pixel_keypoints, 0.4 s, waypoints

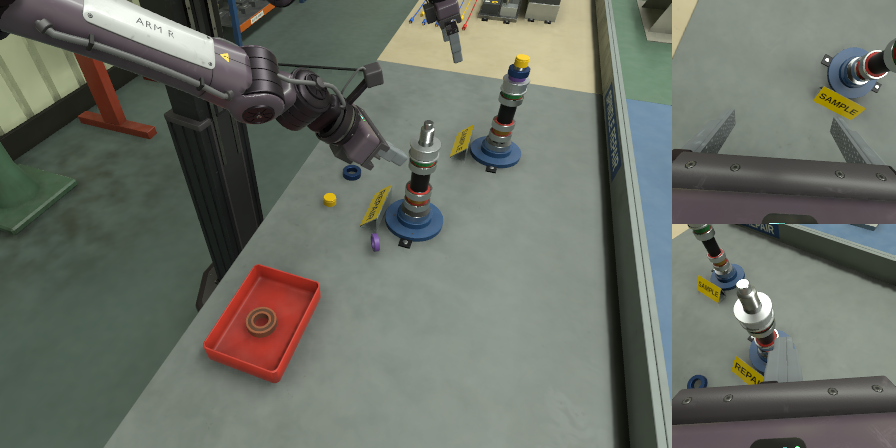R 103 -112 734, 74 28 62, 31 67 -67, 0. L 280 -429 1063, 36 65 67, 2 71 -70, 110. Base. Camera 1477, -1 -70 -71

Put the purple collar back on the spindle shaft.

R483409535528429551543465510 L605160500620251500609217500 B500500500
